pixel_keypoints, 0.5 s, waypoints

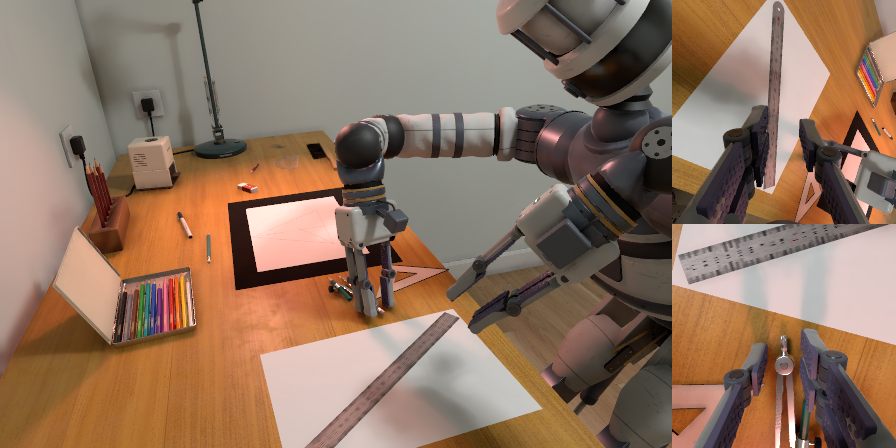R 61 113 748, 13 98 16, -86 19 -48, 29. L 152 84 540, -63 63 46, -65 -75 13, 28. Camera 1201, -6 -90 -43

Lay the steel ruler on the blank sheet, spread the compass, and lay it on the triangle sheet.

R530495500546605493532613507
